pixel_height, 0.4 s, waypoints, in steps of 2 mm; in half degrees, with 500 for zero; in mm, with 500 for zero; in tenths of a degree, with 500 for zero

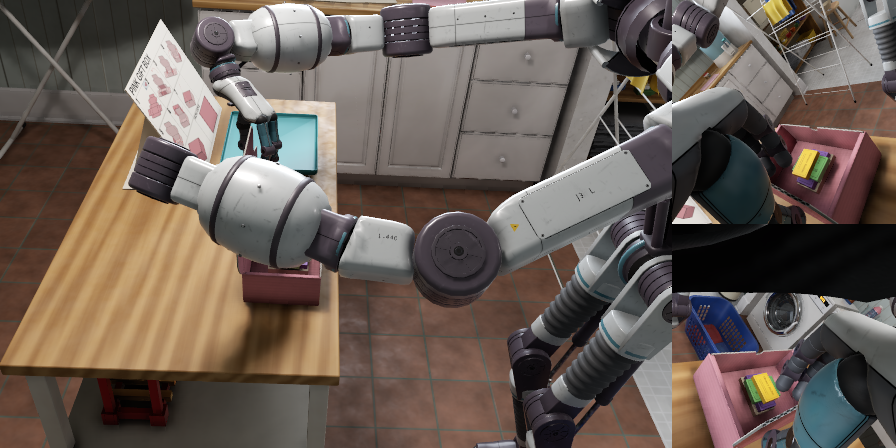R -123 745 1190, 4 98 -19, 65 -17 -74, 44, tips 22 26 153, 30 90 155, 5 90 154. L -125 745 940, 4 98 20, -65 18 -74, 44, tips 21 -26 153, 30 -90 155, 6 -90 154. Base. Camera 1772, 4 61 79, 100 -6 0

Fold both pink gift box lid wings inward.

R260158513495533507499t500500500i500500499m500500500 L247229513504472507499t500500500i500500500m500500500 B500500500
